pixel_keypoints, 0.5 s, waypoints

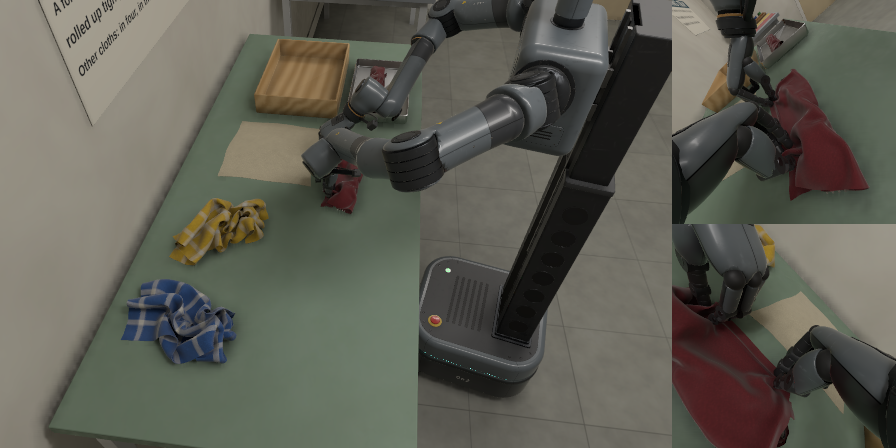R -7 -201 1478, 2 68 73, -100 8 -5, 0, tips 17 37 125, 24 51 125, 6 50 125, -13 40 67. L -19 -97 1381, -1 67 74, -5 74 -67, 8, tips 16 -31 123, 25 -58 124, 6 -54 125, -13 -41 67. Base. Camera 963, 1 -68 -73

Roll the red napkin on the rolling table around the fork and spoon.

R496348501500398501493399501t501516495i499492498m500494497r500500495 L492397503492451505493443501t501491500i500509500m500506499r500500500 B500500500
